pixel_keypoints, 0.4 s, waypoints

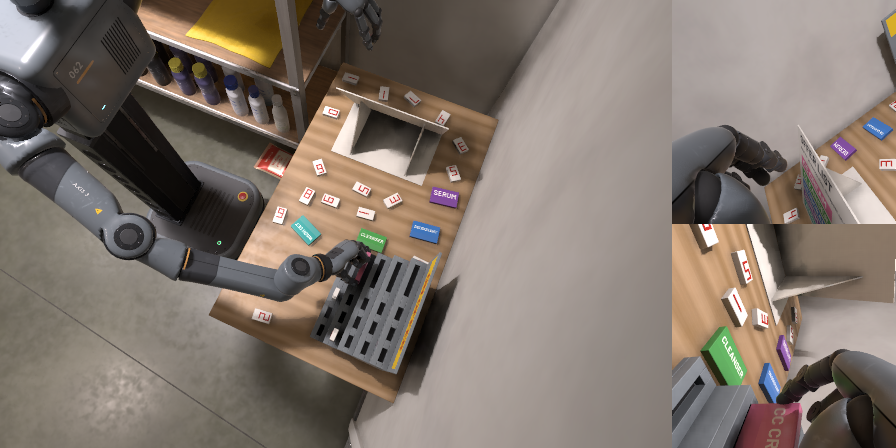R 66 110 1062, 61 48 63, 48 -86 18, 50, tips 17 2 124, 28 92 126, 6 45 63, -14 43 56. L 22 -416 888, 0 31 95, -93 -36 12, 96, tips 17 13 122, 29 -106 123, 6 -107 125, -18 -107 121. Base. Camera 1145, 0 -31 -95

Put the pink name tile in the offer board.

R496532504519575505529548502t502517500i499483500m500500500r500499500 L510145500
